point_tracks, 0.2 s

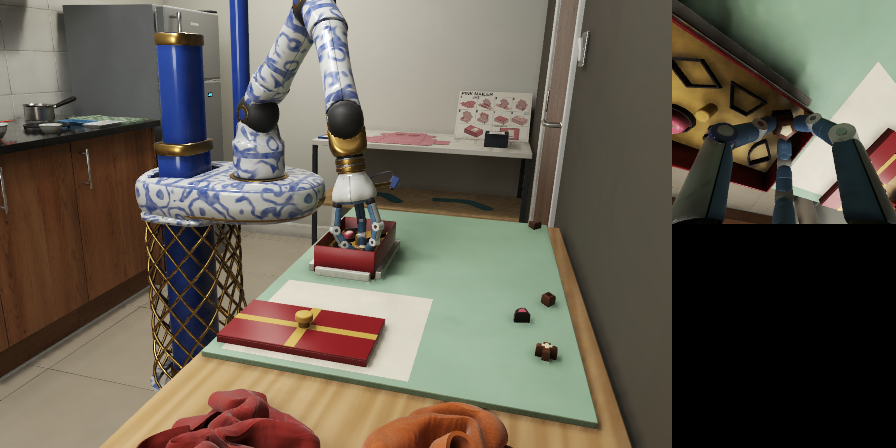R 50 43 1099, 13 98 14, -19 17 -97, 23, tips 0 -19 146, 17 10 146, -17 10 147. Base. Camera 424, 2 -96 -29
0: (352.4, 185.6, 1.082)
1: (361.3, 242.4, 1.120)
2: (358.1, 246.8, 1.078)
3: (0.000, -0.019, 0.146)
4: (0.017, 0.010, 0.146)
5: (-0.017, 0.010, 0.147)
base: (0.000, 0.000, 0.000)

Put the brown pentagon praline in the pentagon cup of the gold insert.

0: (352.3, 186.7, 1.083)
1: (360.7, 244.1, 1.114)
2: (358.7, 247.1, 1.086)
3: (0.000, -0.016, 0.145)
4: (0.014, 0.008, 0.145)
5: (-0.014, 0.009, 0.145)
